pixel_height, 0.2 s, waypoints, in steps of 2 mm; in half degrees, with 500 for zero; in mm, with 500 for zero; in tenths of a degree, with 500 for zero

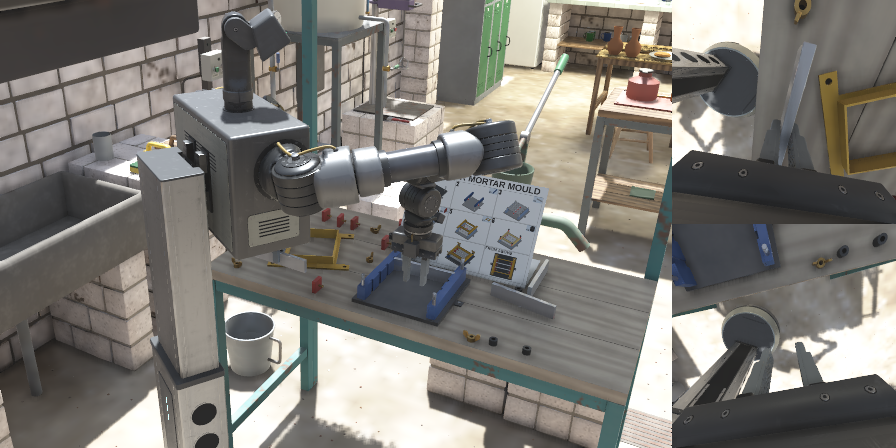R 199 861 1493, 0 100 0, 88 0 -47, 32. L -159 998 1850, 0 100 0, 53 0 85, 12. Base. Camera 1933, 0 43 90, 100 -1 0

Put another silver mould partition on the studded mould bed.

R414277536500500500500 L292249483500499500488 B500500500
